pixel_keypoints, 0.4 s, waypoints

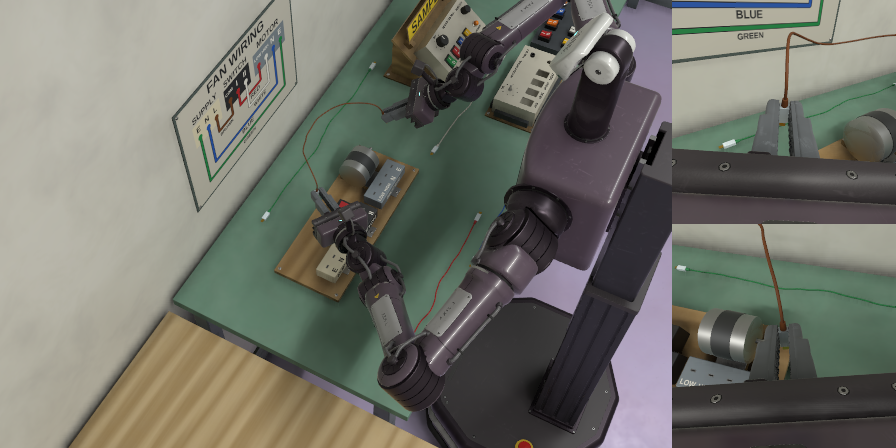R 121 -253 1990, -76 24 61, 19 -82 55, 8. L -37 -62 1872, -48 -66 59, 88 -39 28, 8. Base. Camera 1667, -2 -56 -83

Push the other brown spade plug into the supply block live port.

R603355488555364488558354485 L550517492508486491502496490 B500500500
